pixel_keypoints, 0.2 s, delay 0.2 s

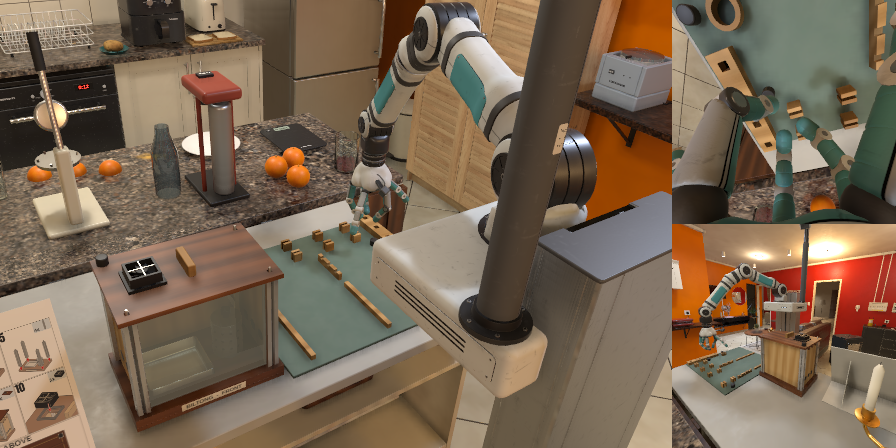R 86 -26 1597, -4 85 52, -77 -36 53, 28, tips 0 -22 147, 112 -37 129, 13 18 147, -13 18 146, -112 -36 129. Base. Camera 935, 5 -85 -53

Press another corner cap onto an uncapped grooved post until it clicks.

R542437526546502526532492525t500501500i500500500m499500500r500500500l500500500 B500500500
